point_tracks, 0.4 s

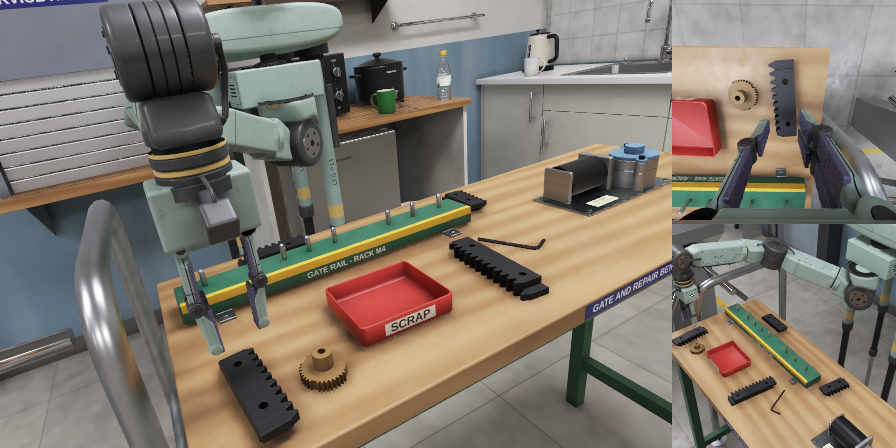R -100 92 410, 13 91 38, -88 29 -38, 37. Camera 1174, -13 -92 -37
0: (202.4, 203.3, 0.364)
1: (260.8, 306.2, 0.421)
2: (204.9, 327.5, 0.400)

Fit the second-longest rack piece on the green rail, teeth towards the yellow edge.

0: (210.4, 232.0, 0.372)
1: (274.2, 325.5, 0.434)
2: (201.3, 358.1, 0.400)
